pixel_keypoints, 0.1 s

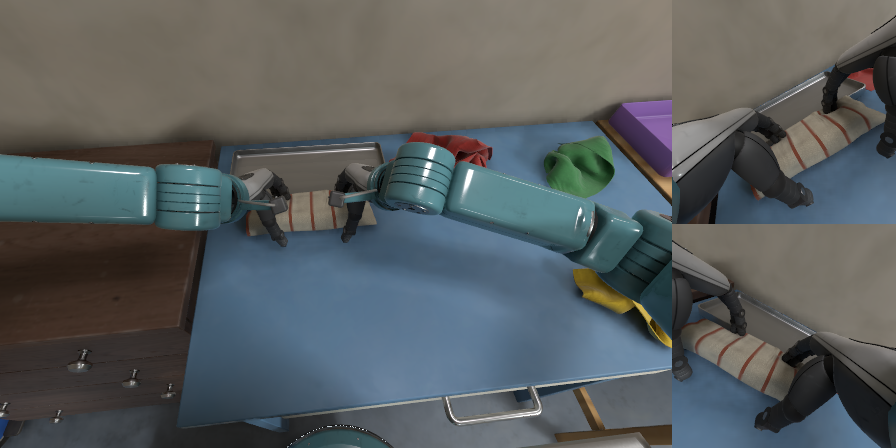R 14 -20 564, -30 59 75, -8 -80 60, 86, tips 15 -3 124, 22 96 125, 4 100 126. L -95 -14 558, 31 53 79, 8 81 -58, 84, tips 15 3 124, 21 -96 125, 4 -97 126. Base. Head -6 54. Camera 1261, 0 -58 -81

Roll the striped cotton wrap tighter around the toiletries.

R532412505509519507504453501t500500500i500500500m500499500 L411425503445526506446459500t500500500i500500499m500500500 B500500500
